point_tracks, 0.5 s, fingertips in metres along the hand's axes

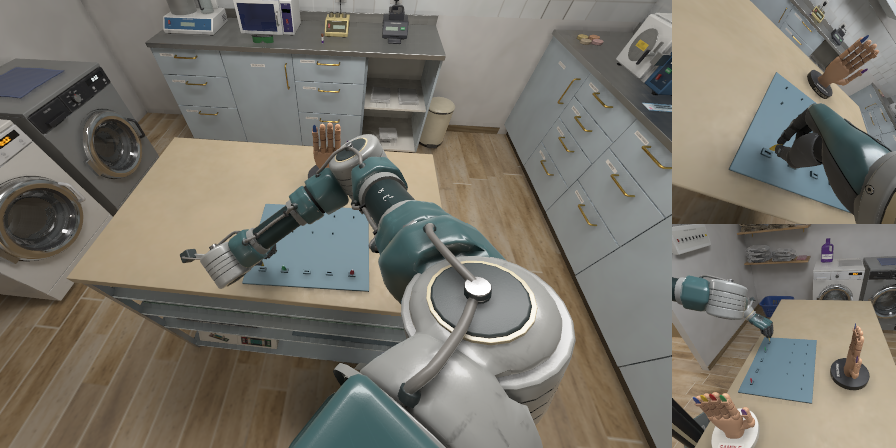R -211 100 746, 2 55 83, 15 -82 55, 0, tips 15 42 124, 17 55 125, 6 44 68, -10 40 60, -21 40 54. Base. Camera 716, 0 -60 -80
0: (246.3, 236.9, 0.647)
1: (257.9, 262.2, 0.741)
2: (260.0, 255.8, 0.752)
3 thumb: (0.015, 0.042, 0.124)
4 index: (0.017, 0.055, 0.125)
5 middle: (0.006, 0.044, 0.068)
6 ring: (-0.010, 0.040, 0.060)
7 little: (-0.021, 0.040, 0.054)
base: (0.000, 0.000, 0.000)

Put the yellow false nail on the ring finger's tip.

0: (264.4, 189.4, 0.651)
1: (273.7, 220.7, 0.745)
2: (275.6, 214.8, 0.756)
3 thumb: (0.016, 0.052, 0.120)
4 index: (0.018, 0.046, 0.122)
5 middle: (0.006, 0.044, 0.063)
6 ring: (-0.010, 0.041, 0.057)
7 little: (-0.021, 0.041, 0.051)
